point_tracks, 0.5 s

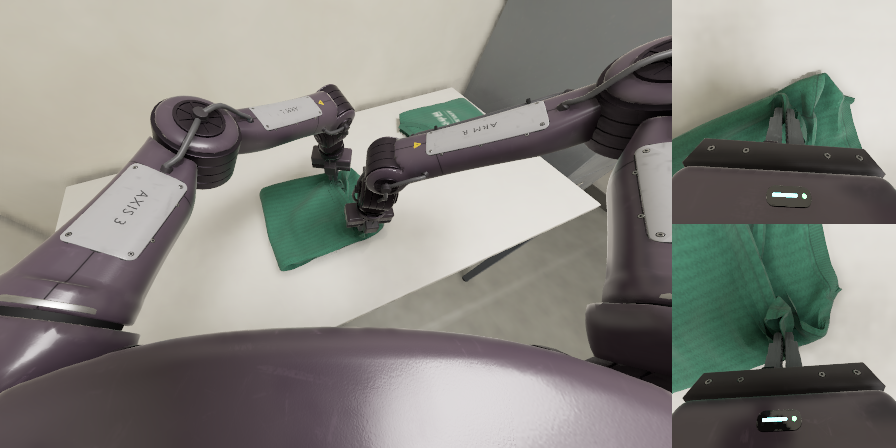R 75 6 654, -3 34 94, 99 -12 8, 4. L -9 -156 755, 3 34 94, 99 11 -7, 5. Base. Head 0 58. Camera 599, 0 -53 -85
0: (368.9, 208.5, 0.541)
1: (357.5, 225.8, 0.653)
2: (365.8, 224.7, 0.655)
10: (330.5, 152.0, 0.642)
11: (336.0, 175.5, 0.754)
12: (328.5, 174.7, 0.756)
base: (0.000, 0.000, 0.000)
head: (0.000, 1.013)

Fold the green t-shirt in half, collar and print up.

0: (368.9, 209.6, 0.545)
1: (357.6, 226.6, 0.657)
2: (365.7, 225.6, 0.659)
10: (330.9, 153.4, 0.646)
11: (335.9, 176.5, 0.759)
12: (329.2, 175.8, 0.760)
